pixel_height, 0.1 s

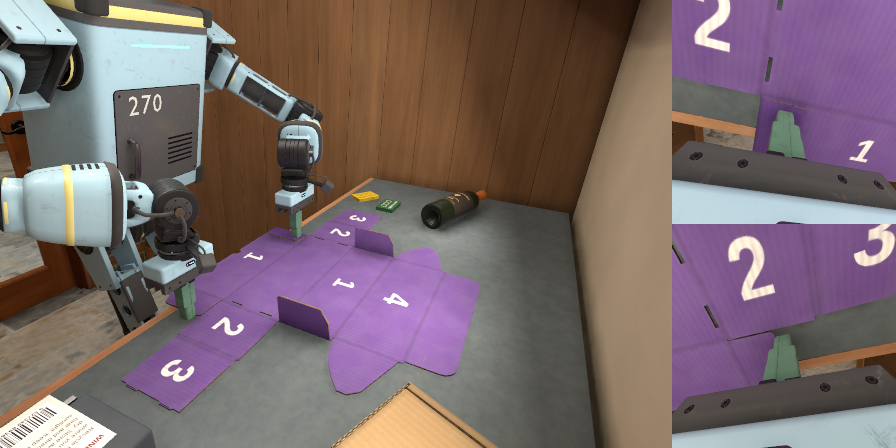R -255 437 570, 0 100 -1, -46 -1 -89, 0. L -89 429 902, 1 100 0, -45 0 -90, 0. Base. Camera 450, 1 41 91, 100 -3 0

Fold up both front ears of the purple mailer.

R189302025501500499501 L295232017500500500501 B500500500
